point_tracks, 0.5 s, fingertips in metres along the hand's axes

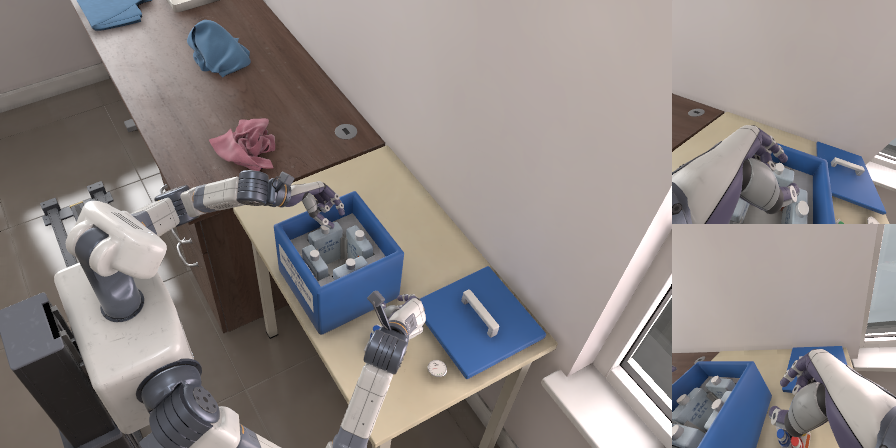R 128 178 1534, -31 -13 94, 91 -32 26, 18, tips 15 24 124, 16 70 126, 7 43 74, -10 40 66, -22 39 59. L -2 -17 1660, 66 71 24, -51 66 -55, 20, tips 15 -22 124, 15 -71 125, 6 -43 74, -10 -41 66, -21 -39 59. Base. Camera 1557, -1 -64 -77
0: (413.8, 315.1, 1.421)
1: (384.0, 304.7, 1.529)
2: (399.0, 298.7, 1.539)
3 thumb: (0.015, 0.024, 0.124)
4 index: (0.016, 0.070, 0.126)
5 middle: (0.007, 0.043, 0.074)
6 ring: (-0.010, 0.040, 0.066)
7 little: (-0.022, 0.039, 0.059)
10: (301.0, 180.6, 1.630)
11: (329.8, 221.5, 1.649)
12: (338.1, 210.9, 1.671)
13 thumb: (0.015, -0.022, 0.124)
14 index: (0.015, -0.071, 0.125)
15 middle: (0.006, -0.043, 0.074)
16 ring: (-0.010, -0.041, 0.066)
17 little: (-0.021, -0.039, 0.059)
base: (0.000, 0.000, 0.000)

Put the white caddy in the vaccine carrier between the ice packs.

0: (413.8, 315.1, 1.421)
1: (384.0, 304.6, 1.530)
2: (399.0, 298.6, 1.539)
3 thumb: (0.015, 0.023, 0.124)
4 index: (0.015, 0.070, 0.126)
5 middle: (0.007, 0.044, 0.074)
7 little: (-0.021, 0.039, 0.059)
10: (301.1, 180.5, 1.631)
11: (329.9, 221.4, 1.649)
12: (338.1, 210.8, 1.671)
13 thumb: (0.016, -0.023, 0.124)
15 middle: (0.006, -0.044, 0.074)
16 ring: (-0.010, -0.041, 0.065)
base: (0.000, -0.042, 0.108)
